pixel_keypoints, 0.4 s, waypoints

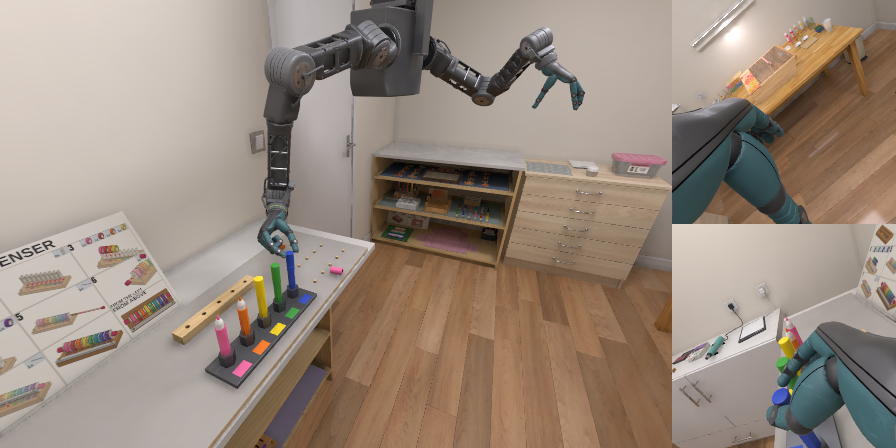R -126 72 794, 62 71 -34, -69 29 -66, 14, tips 15 26 124, 17 65 126, 7 45 64, -10 43 56. L 757 -409 1044, 1 90 43, -81 -24 53, 96, tips 15 12 123, 21 -106 124, 4 -106 125, -13 -107 122. Base. Camera 570, -1 -90 -43

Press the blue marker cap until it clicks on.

R432486517462529524451537517t500498500i498503500m500498510r500498509 B500500500
